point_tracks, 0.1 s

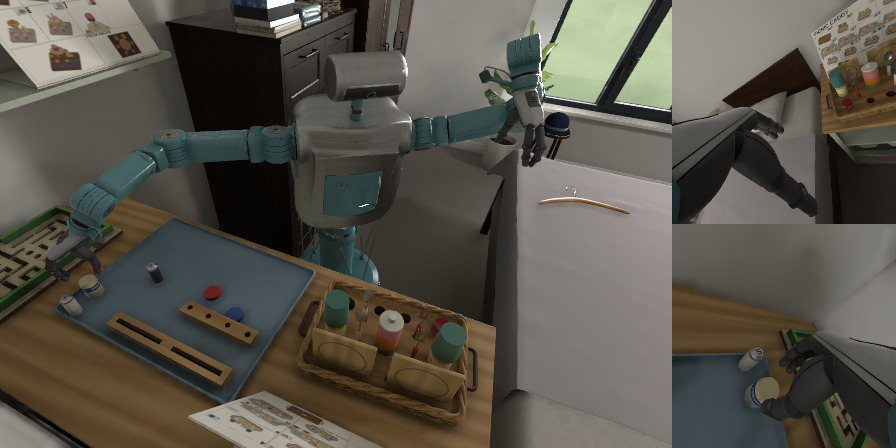R -658 126 849, -4 75 66, -94 19 -28, 54, tips 15 12 124, 21 81 126, 4 82 125. L 442 -186 822, -4 75 66, -23 -65 72, 96, tips 15 12 123, 21 -106 124, 4 -106 125. Base. Camera 778, 4 -75 -66
0: (55.8, 238.3, 0.770)
1: (96.3, 268.5, 0.859)
2: (62.9, 275.2, 0.839)
3: (0.015, 0.012, 0.124)
4: (0.021, 0.081, 0.126)
5: (0.004, 0.082, 0.125)
10: (533.1, 100.9, 0.743)
11: (498.4, 137.8, 0.864)
12: (527.1, 160.6, 0.780)
13: (0.015, 0.012, 0.123)
14: (0.021, -0.106, 0.124)
15: (0.004, -0.106, 0.125)
base: (0.000, 0.000, 0.000)

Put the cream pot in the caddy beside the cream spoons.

0: (58.1, 241.1, 0.777)
1: (96.3, 271.1, 0.865)
2: (66.8, 277.0, 0.847)
3: (0.015, 0.018, 0.124)
4: (0.021, 0.075, 0.126)
5: (0.004, 0.076, 0.125)
10: (533.3, 100.8, 0.743)
11: (498.5, 137.8, 0.864)
12: (527.3, 160.6, 0.780)
